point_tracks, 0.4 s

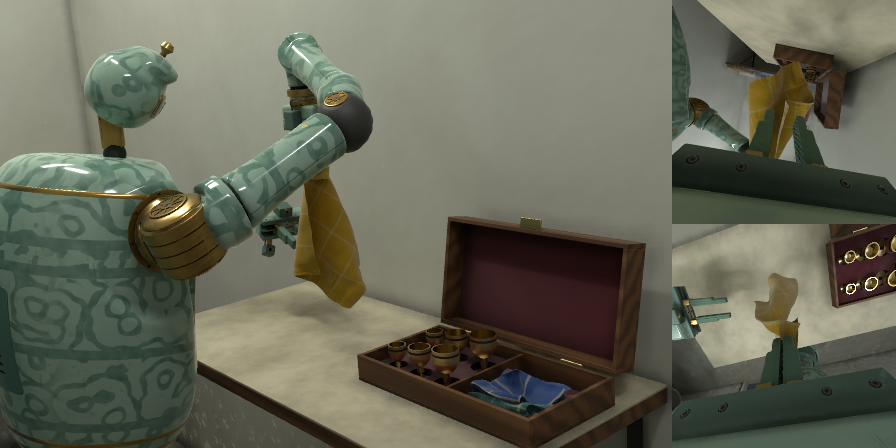R -43 -109 1577, 10 97 22, 58 12 -80, 2. L -75 37 1751, 45 39 -80, 89 -16 42, 25. Base. Camera 586, -8 -97 -21
0: (305.9, 103.6, 1.551)
1: (309.4, 166.0, 1.585)
2: (315.8, 166.7, 1.568)
10: (277.4, 218.4, 1.847)
11: (309.2, 238.5, 1.760)
12: (290.0, 242.0, 1.741)
base: (0.000, 0.000, 0.000)

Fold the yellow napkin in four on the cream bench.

0: (306.0, 103.6, 1.551)
1: (309.8, 166.0, 1.585)
2: (315.6, 166.7, 1.569)
10: (289.0, 219.8, 1.828)
11: (319.1, 237.1, 1.734)
12: (299.2, 240.5, 1.718)
